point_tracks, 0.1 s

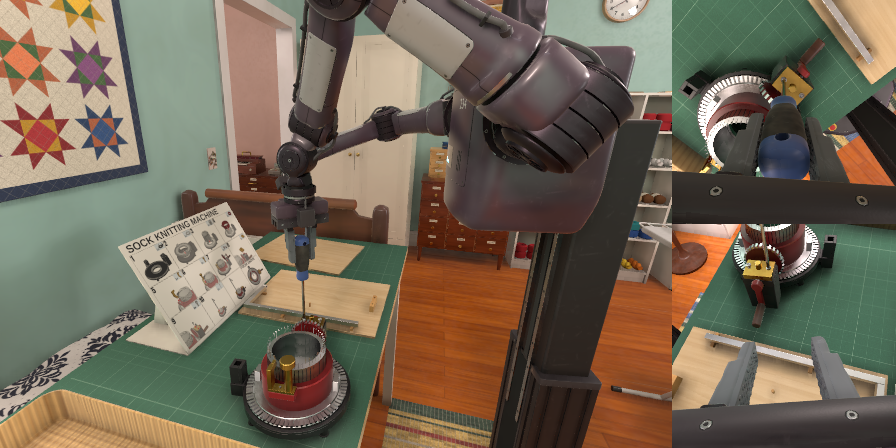R -109 38 953, 4 85 -52, -100 1 -6, 44. L -74 67 738, 1 95 32, 90 -14 42, 33. Base. Camera 560, 0 -95 -32
0: (296.8, 201.3, 1.016)
1: (307.5, 236.2, 0.955)
2: (284.5, 236.6, 0.951)
10: (298.5, 200.2, 0.700)
11: (312.0, 251.7, 0.749)
12: (289.1, 256.2, 0.727)
base: (0.000, 0.000, 0.000)

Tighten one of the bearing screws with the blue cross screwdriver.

0: (296.4, 201.3, 1.015)
1: (307.1, 236.2, 0.955)
2: (284.1, 236.6, 0.951)
10: (298.5, 203.4, 0.701)
11: (304.8, 256.9, 0.738)
12: (295.6, 256.7, 0.739)
